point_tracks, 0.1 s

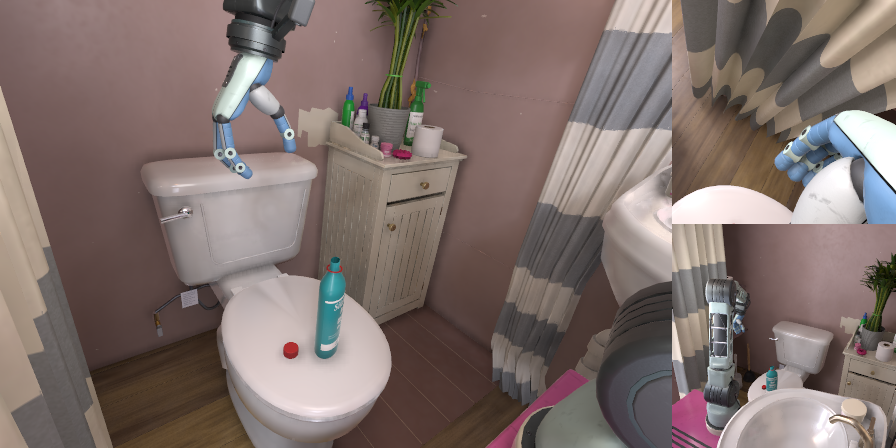R -88 -85 434, 36 77 53, -84 51 -18, 49, tips 13 8 104, 18 70 105, 3 70 105, -10 71 102, -23 73 92. Camera 603, 9 -90 -43
0: (213.7, 58.5, 0.370)
1: (289.0, 142.6, 0.441)
2: (240.9, 168.9, 0.428)
3: (0.013, 0.008, 0.104)
4: (0.018, 0.070, 0.105)
5: (0.003, 0.070, 0.105)
6: (-0.010, 0.071, 0.102)
7: (-0.023, 0.073, 0.092)

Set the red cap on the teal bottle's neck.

0: (217.9, 91.6, 0.408)
1: (283.8, 162.1, 0.488)
2: (243.2, 189.2, 0.465)
7: (-0.023, 0.072, 0.092)
